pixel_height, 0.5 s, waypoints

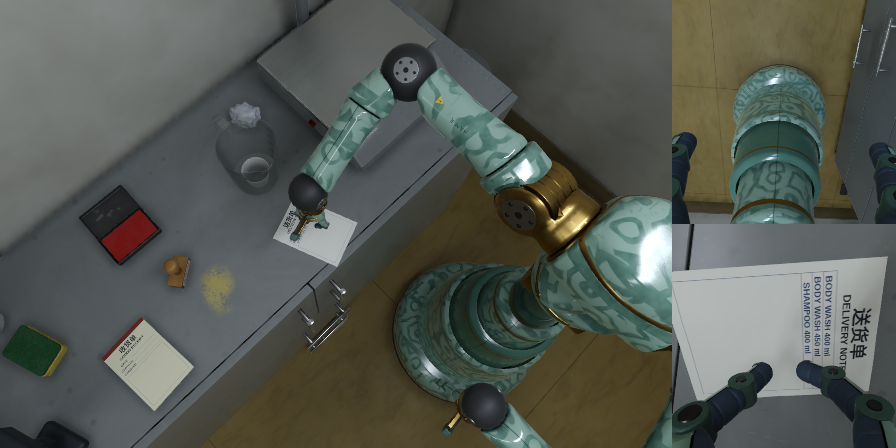R -45 966 308, 0 100 0, -91 0 42, 12, tips 0 -11 96, 0 11 97. L 230 989 -32, 0 100 0, -69 0 72, 83, tips 0 50 96, 0 -49 97. Camera 1015, 0 95 30, 100 0 0

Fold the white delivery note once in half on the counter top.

R311222047500500500499t500501500i500500500 L457401026500500500500
